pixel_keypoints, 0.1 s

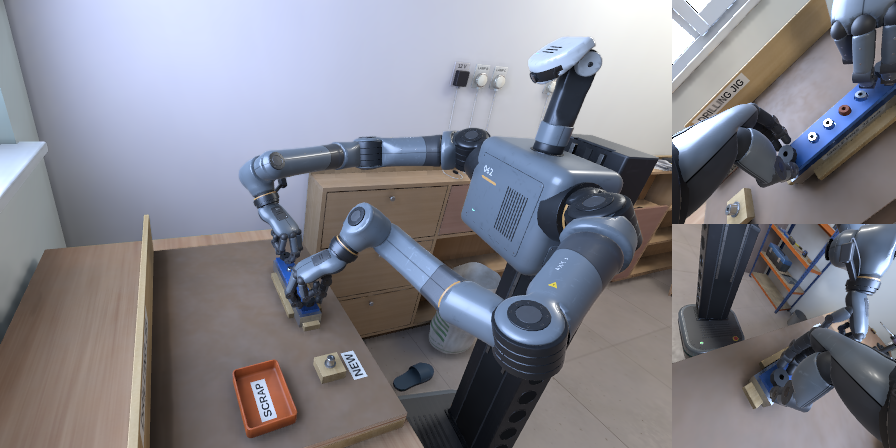R -135 79 979, -12 88 46, 75 38 -53, 29, tips 17 24 123, 26 69 124, 6 69 124, -13 42 57. L -61 167 830, -10 88 46, 96 -4 29, 29, tips 17 -24 124, 26 -70 125, 6 -69 124, -13 -42 57. Base. Camera 637, 12 -88 -46

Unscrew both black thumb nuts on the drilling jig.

R451481501446534510452551490t500499500i500501500m500501500r500499502 L477542500484614487460605514t500502500i500500500m500499500r500501502 B500500500
